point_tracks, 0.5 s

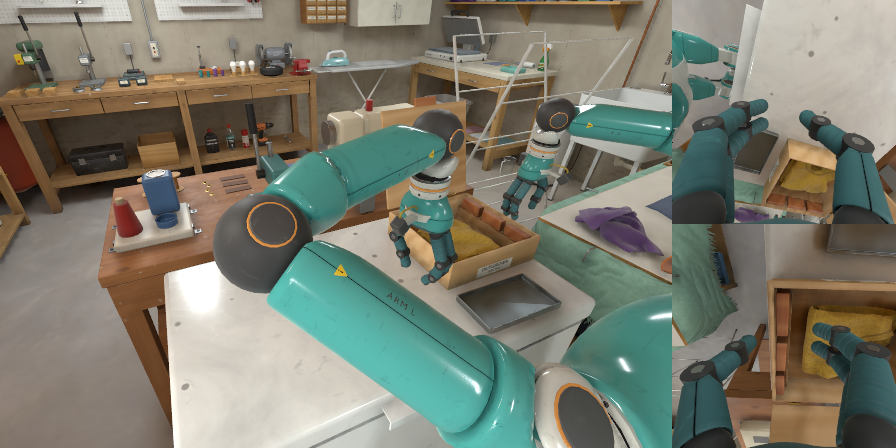R 469 -40 893, 0 82 57, -87 28 -40, 61, tips 0 -40 145, 12 39 146, -12 39 147. L 144 75 622, 1 85 53, -67 -38 63, 34, tips 0 26 146, 12 -25 146, -12 -25 147. Base. Camera 1424, 0 -85 -53
0: (536.9, 163.5, 0.824)
1: (531.9, 202.9, 0.910)
2: (510.3, 211.4, 0.877)
3: (0.000, -0.040, 0.145)
4: (0.012, 0.039, 0.146)
5: (-0.012, 0.039, 0.147)
10: (425.4, 205.7, 0.559)
11: (404.8, 258.7, 0.640)
12: (430.1, 272.9, 0.605)
13: (0.000, 0.026, 0.146)
14: (0.012, -0.025, 0.146)
15: (-0.012, -0.025, 0.147)
base: (0.000, 0.000, 0.000)

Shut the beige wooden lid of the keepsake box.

0: (532.5, 143.5, 0.793)
1: (523.4, 179.2, 0.895)
2: (507.1, 193.7, 0.856)
10: (425.4, 205.7, 0.559)
11: (404.8, 258.6, 0.640)
12: (430.0, 272.8, 0.605)
14: (0.012, -0.026, 0.147)
